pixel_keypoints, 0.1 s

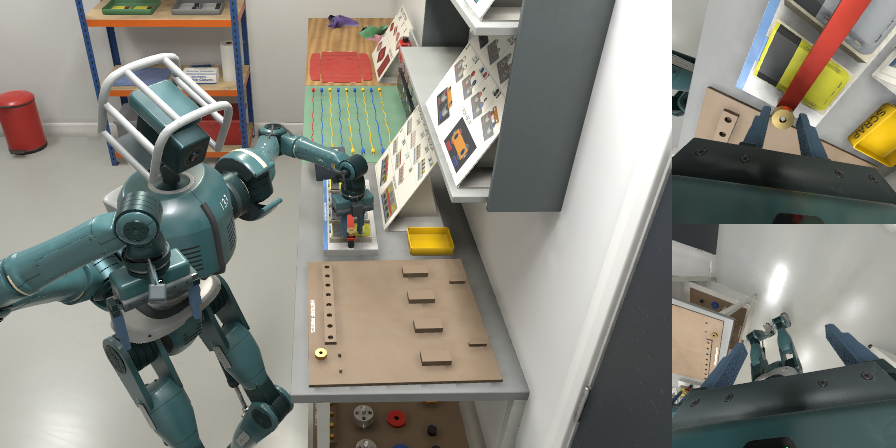R -283 164 986, -1 83 56, -80 33 -50, 110. L 47 19 1769, -1 83 56, 95 -17 27, 37. Base. Camera 1094, 1 -83 -56

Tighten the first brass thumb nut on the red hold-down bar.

R314562500 L516456500 B500500500
